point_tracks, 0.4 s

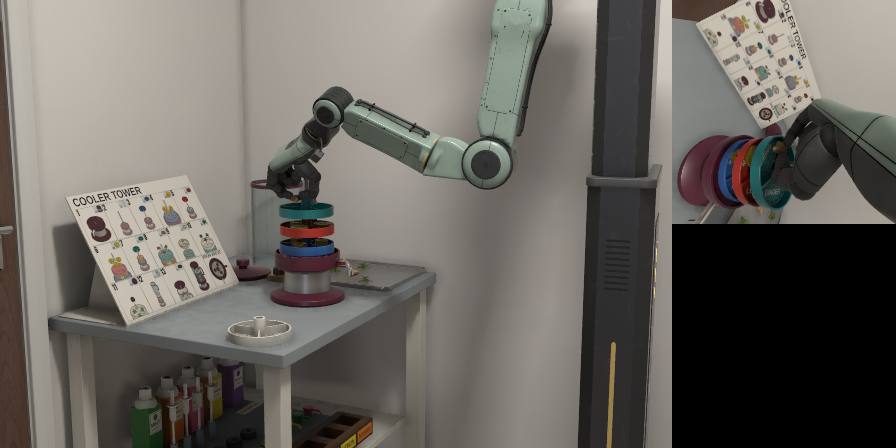R -87 -57 2111, 17 79 59, -93 -8 37, 6, tips 23 37 128, 24 72 131, 8 53 81, -14 50 72. Camera 548, -1 -98 -17
0: (285.6, 152.9, 2.041)
1: (301.6, 198.0, 2.106)
2: (291.0, 197.2, 2.116)
3: (0.023, 0.037, 0.128)
4: (0.024, 0.072, 0.131)
5: (0.008, 0.053, 0.081)
6: (-0.014, 0.050, 0.072)

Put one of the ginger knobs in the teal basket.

0: (288.0, 162.4, 2.056)
1: (303.3, 206.8, 2.122)
2: (293.8, 206.1, 2.131)
3: (0.023, 0.038, 0.128)
4: (0.024, 0.069, 0.129)
5: (0.008, 0.052, 0.082)
6: (-0.014, 0.049, 0.072)
